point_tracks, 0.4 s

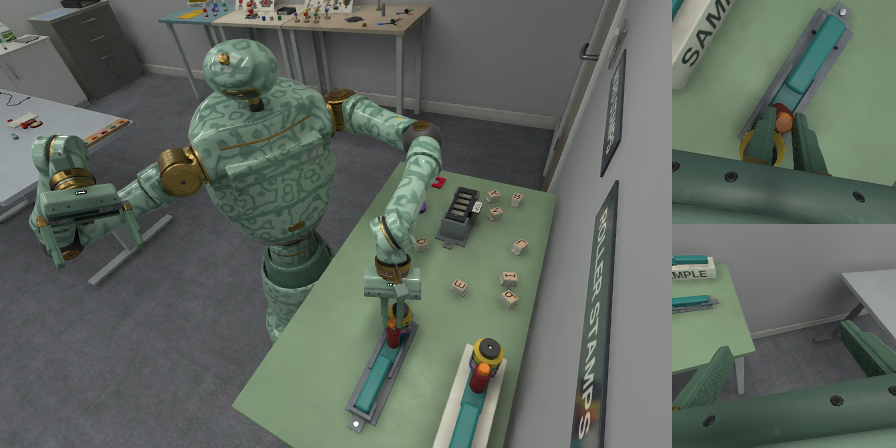R -412 46 624, 50 84 -22, -69 23 -69, 110. L 120 204 753, 6 91 41, -98 -2 20, 18. Base. Camera 805, -12 -70 -70
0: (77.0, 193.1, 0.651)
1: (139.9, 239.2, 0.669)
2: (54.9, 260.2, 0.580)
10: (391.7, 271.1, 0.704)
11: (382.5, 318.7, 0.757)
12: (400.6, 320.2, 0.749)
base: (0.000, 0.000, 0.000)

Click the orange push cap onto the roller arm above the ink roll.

0: (77.1, 193.1, 0.651)
1: (139.9, 239.2, 0.669)
2: (55.0, 260.3, 0.580)
10: (392.1, 274.9, 0.712)
11: (384.8, 322.0, 0.764)
12: (399.0, 323.1, 0.758)
